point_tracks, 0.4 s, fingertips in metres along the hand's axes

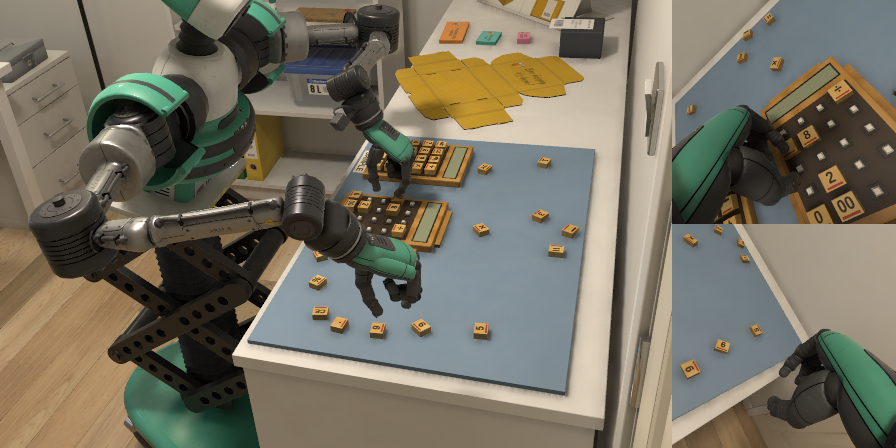R 77 111 1087, 10 83 55, 96 -23 17, 15, tips 14 26 125, 15 68 125, 7 44 74, -10 40 66, -21 39 59. L 101 -70 1528, -8 80 59, -95 -25 21, 14, tips 15 -26 124, 15 -68 125, 6 -43 73, -10 -40 65, -21 -39 59. Base. Camera 844, -9 -83 -55
0: (384.8, 231.6, 1.021)
1: (378.7, 305.8, 1.084)
2: (402.3, 299.8, 1.089)
3 thumb: (0.014, 0.026, 0.125)
4 index: (0.015, 0.068, 0.125)
5 middle: (0.007, 0.044, 0.074)
6 ring: (-0.010, 0.040, 0.066)
7 little: (-0.021, 0.039, 0.059)
10: (394.1, 133.8, 1.458)
11: (378.2, 185.2, 1.532)
12: (395.0, 189.3, 1.525)
13 thumb: (0.015, -0.026, 0.124)
14 index: (0.015, -0.068, 0.125)
15 middle: (0.006, -0.043, 0.073)
16 ring: (-0.010, -0.040, 0.065)
17 little: (-0.021, -0.039, 0.059)
base: (0.000, 0.000, 0.000)

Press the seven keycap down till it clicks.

0: (384.9, 231.6, 1.021)
1: (378.8, 305.8, 1.084)
2: (402.4, 299.7, 1.089)
3 thumb: (0.015, 0.027, 0.125)
4 index: (0.015, 0.068, 0.126)
5 middle: (0.006, 0.044, 0.074)
6 ring: (-0.010, 0.040, 0.065)
7 little: (-0.021, 0.039, 0.060)
10: (394.2, 141.5, 1.467)
11: (378.3, 192.2, 1.541)
12: (395.1, 196.4, 1.534)
16 ring: (-0.010, -0.040, 0.066)
